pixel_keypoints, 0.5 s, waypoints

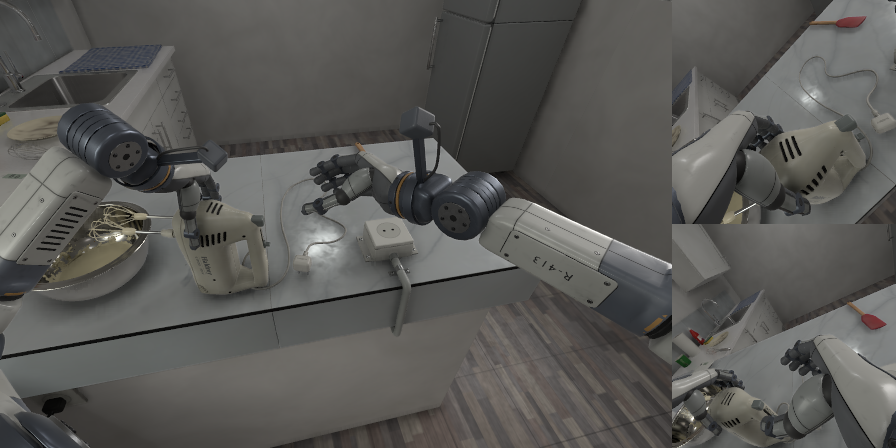R -31 -51 484, -91 25 34, 10 -66 74, 71, tips 15 4 124, 21 89 125, 4 90 126, -13 89 122, -28 92 108. L -219 -6 542, 1 76 65, -3 65 -76, 79, tips 15 3 125, 21 -91 125, 4 -92 125, -12 -90 122, -28 -92 108. Camera 507, 0 -76 -65

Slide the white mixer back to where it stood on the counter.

R556410500474478496483421503t500500500i500500500m500501500r500500500l500500500 L345389492360510511375466478t503449493i500529497m500516498r500507500l500504501
